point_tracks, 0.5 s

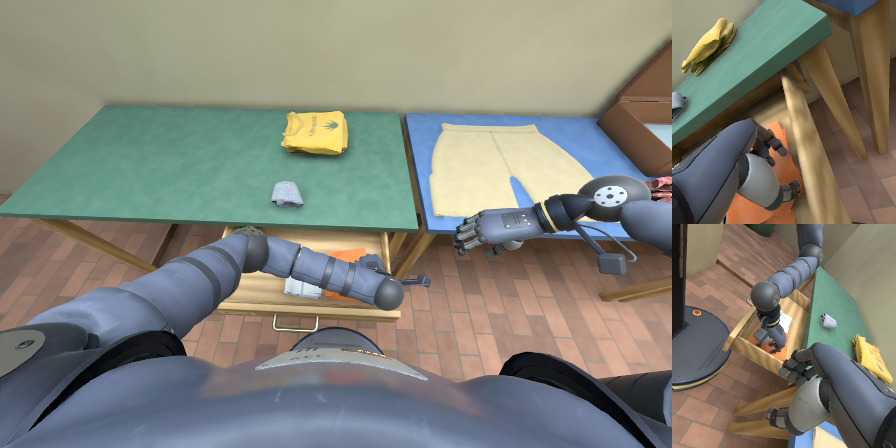R 320 64 512, 1 53 85, -99 -11 8, 44, tips 14 18 124, 21 76 125, 4 76 125, -13 77 122, -28 79 109. L 110 163 710, 0 53 85, 16 84 -52, 22, tips 15 -21 124, 15 -73 125, 6 -43 74, -10 -40 66, -22 -39 60. Base. Head 3 58. Camera 1401, 0 -53 -85
0: (509.5, 223.6, 0.410)
1: (489.6, 252.8, 0.510)
2: (460.7, 249.4, 0.515)
3: (0.014, 0.018, 0.124)
4: (0.021, 0.076, 0.125)
5: (0.004, 0.076, 0.125)
6: (-0.013, 0.077, 0.122)
7: (-0.028, 0.079, 0.109)
10: (375.5, 259.8, 0.608)
11: (371.4, 280.9, 0.699)
12: (368.3, 268.1, 0.722)
13: (0.015, -0.021, 0.124)
14: (0.015, -0.073, 0.125)
15: (0.006, -0.043, 0.074)
16: (-0.010, -0.040, 0.066)
17: (-0.022, -0.039, 0.060)
base: (0.000, 0.000, 0.000)
head: (0.052, 1.014)

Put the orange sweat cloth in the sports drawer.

0: (509.4, 223.5, 0.410)
1: (489.6, 252.8, 0.510)
2: (460.6, 249.3, 0.515)
3: (0.015, 0.017, 0.124)
10: (375.4, 260.4, 0.614)
11: (371.6, 282.4, 0.703)
12: (367.9, 267.6, 0.729)
13: (0.015, -0.016, 0.124)
14: (0.015, -0.077, 0.125)
17: (-0.021, -0.039, 0.059)
head: (0.049, 1.014)
